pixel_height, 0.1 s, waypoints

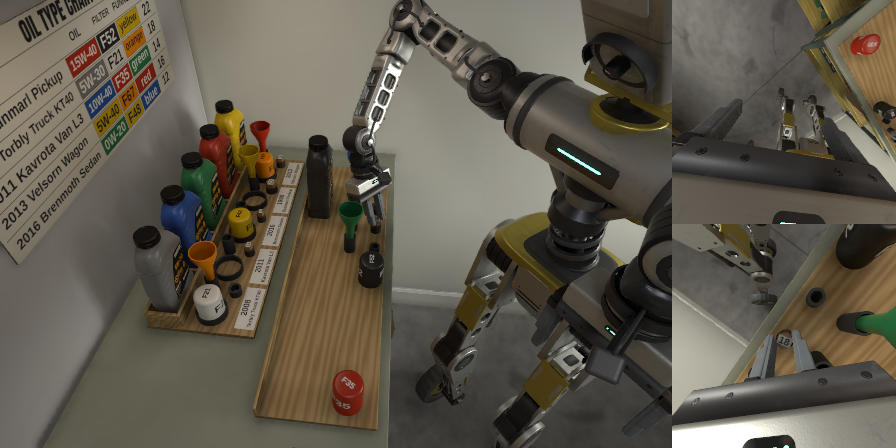R 104 757 812, 23 94 -26, -74 0 -67, 23. L 277 457 233, 0 100 0, -50 0 86, 110. Base. Camera 812, 0 69 72, 100 0 0

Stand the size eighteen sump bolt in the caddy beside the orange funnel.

R375216055500458501477 L585376354 B500500500
